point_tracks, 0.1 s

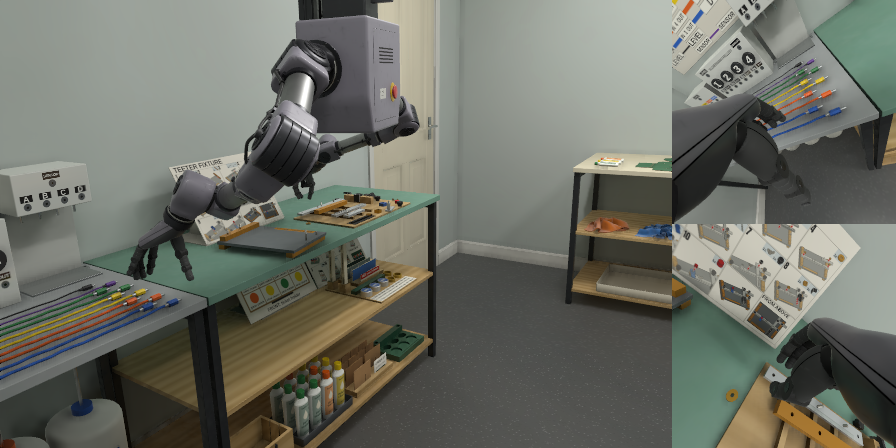R -122 -110 2132, 4 96 26, -85 -11 52, 29, tips 15 25 124, 22 69 126, 5 69 125, -11 40 66, -27 37 59. L -378 111 1229, 4 96 26, 93 5 -35, 96, tips 15 12 123, 26 -105 124, 5 -106 125, -16 -106 122, -40 -102 103. Base. Camera 541, -4 -97 -26
0: (302.0, 164.1, 2.100)
1: (308.8, 195.3, 2.119)
2: (298.5, 194.3, 2.144)
3: (0.015, 0.025, 0.124)
4: (0.022, 0.069, 0.126)
5: (0.005, 0.069, 0.125)
6: (-0.011, 0.040, 0.066)
7: (-0.027, 0.037, 0.059)
10: (159.7, 220.8, 1.198)
11: (188.3, 274.7, 1.209)
12: (145.5, 270.3, 1.249)
13: (0.015, 0.012, 0.123)
14: (0.026, -0.105, 0.124)
15: (0.005, -0.106, 0.125)
16: (-0.016, -0.106, 0.122)
17: (-0.040, -0.102, 0.103)
base: (0.000, 0.000, 0.000)

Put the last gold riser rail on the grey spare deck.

0: (312.2, 162.1, 2.141)
1: (318.7, 192.7, 2.159)
2: (308.6, 191.7, 2.185)
10: (159.6, 220.6, 1.198)
11: (188.0, 274.5, 1.208)
12: (145.2, 270.2, 1.249)
